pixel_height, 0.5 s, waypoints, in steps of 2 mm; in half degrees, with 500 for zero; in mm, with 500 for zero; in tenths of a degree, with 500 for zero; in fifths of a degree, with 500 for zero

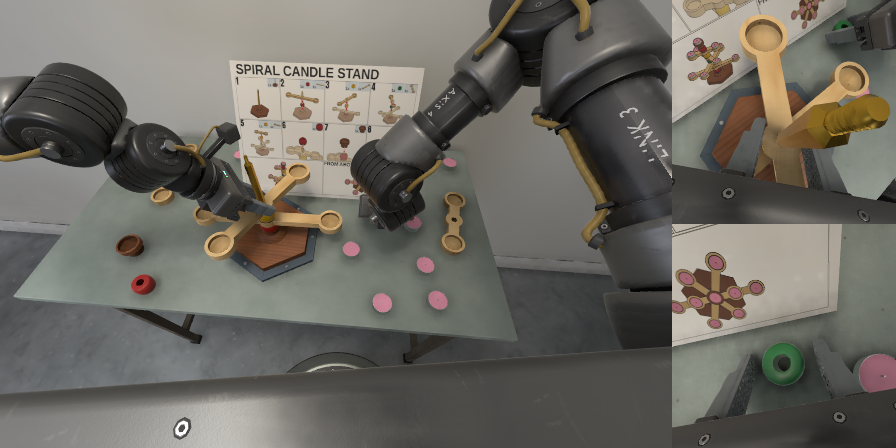R 108 510 394, 5 82 57, 100 0 -8, 58. L -146 403 330, 48 82 32, 56 0 -83, 38. Base. Head -4 55. Camera 1269, 0 82 57, 100 0 0

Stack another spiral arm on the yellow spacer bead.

R379209380500498500463 L262202433500500500520 B500500500 E501500
